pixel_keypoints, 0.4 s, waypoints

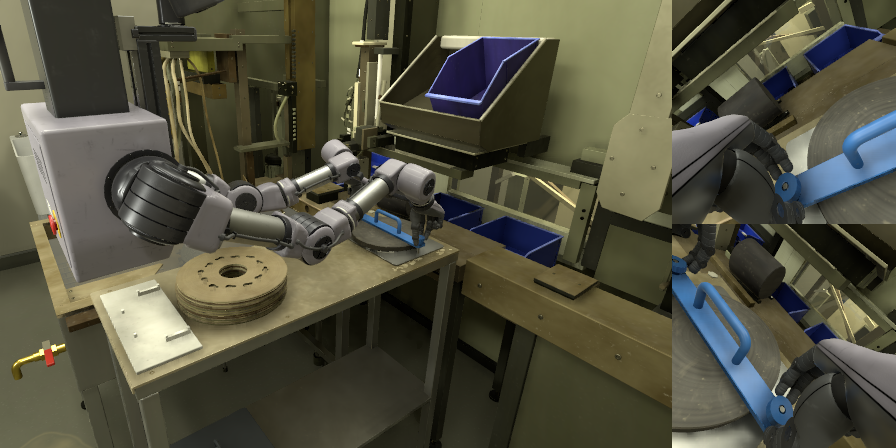R 234 38 1217, -2 91 40, 52 -34 79, 33, tips 15 23 124, 23 71 125, 5 71 125, -11 40 65, -27 37 60. L 79 -48 1400, -2 91 41, -67 29 -68, 32, tips 15 -23 124, 23 -71 125, 5 -71 125, -11 -40 66, -27 -38 59. Base. Camera 578, 2 -91 -41

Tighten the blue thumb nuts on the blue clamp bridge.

R586458500578523503584514498t500504500i500497500m500497500r500500500l500500500 L525424500519480503527474498t500498500i500503500m500503500r500500499l500500500 B500500500
